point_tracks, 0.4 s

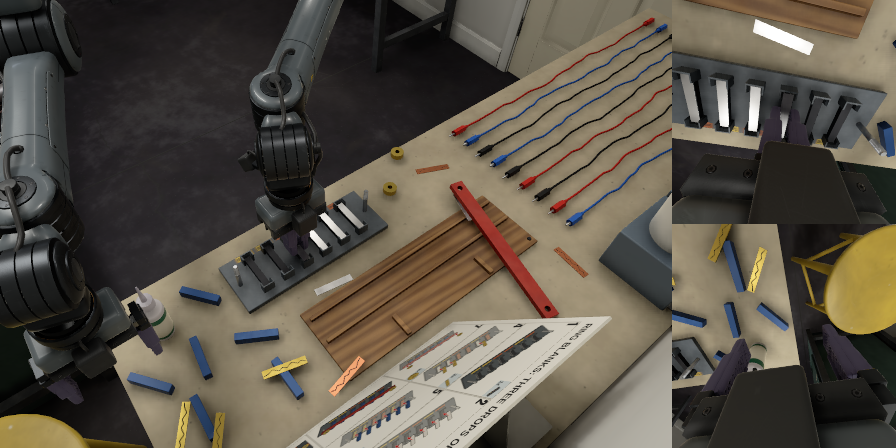R -280 178 626, 0 60 80, -80 48 -36, 94. L -66 31 819, 0 60 80, -80 48 -35, 11. Base. Camera 710, 0 -60 -80
0: (73.0, 322.7, 0.530)
1: (155.2, 339.3, 0.647)
2: (68.0, 391.8, 0.606)
10: (289.1, 194.4, 0.724)
11: (286.9, 246.1, 0.814)
12: (302.5, 236.9, 0.825)
base: (0.000, 0.000, 0.000)

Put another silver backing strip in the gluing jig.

0: (73.0, 322.7, 0.530)
1: (155.3, 339.3, 0.646)
2: (68.0, 391.8, 0.605)
10: (289.4, 196.7, 0.728)
11: (290.0, 246.3, 0.821)
12: (300.0, 240.4, 0.828)
